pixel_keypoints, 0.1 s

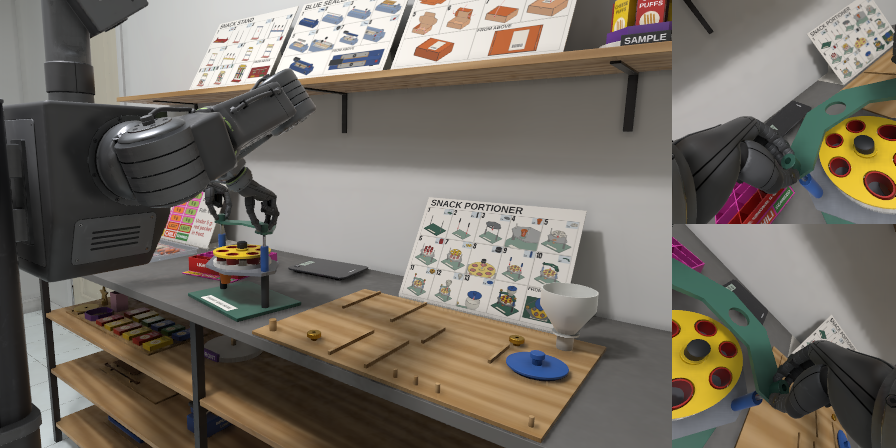R -176 4 1198, 13 99 10, 75 -17 64, 12, tips 13 26 104, 20 50 105, 5 51 105, -9 36 47, -18 35 43. L -316 -23 1354, 18 98 5, -75 17 -64, 12, tips 13 -26 104, 20 -52 105, 5 -50 105, -8 -36 47, -18 -35 43. Base. Camera 420, 1 -99 -16

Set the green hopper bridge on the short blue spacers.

R420429499424504503431501497t500512496i499493498m500492496r500500500l500500500 L377423499382488503388486497t501487496i498509497m500504498r500501500l500500500 B500500500
